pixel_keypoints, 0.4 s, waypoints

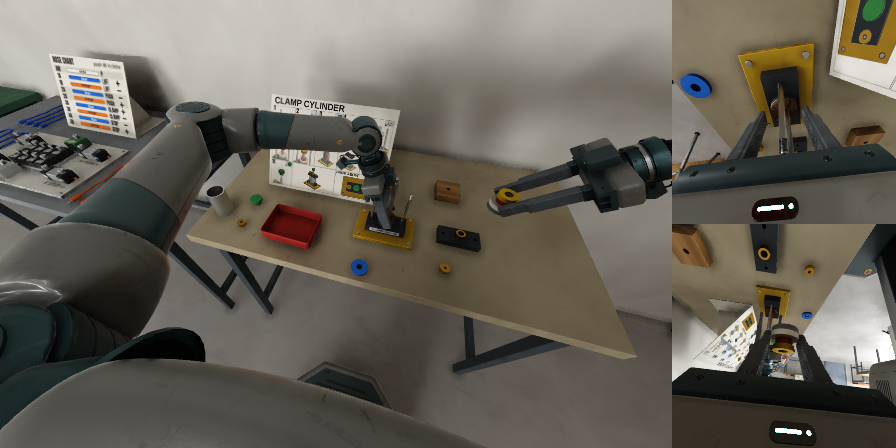R 352 -49 480, -71 26 66, -28 75 -60, 47. L 156 -25 682, 36 66 66, 28 -75 60, 64. Base. Head 16 51. Camera 585, 0 -63 -78

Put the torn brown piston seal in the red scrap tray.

R747431500663450494668478507 L542440500552475489549497512 B500500500 E500500
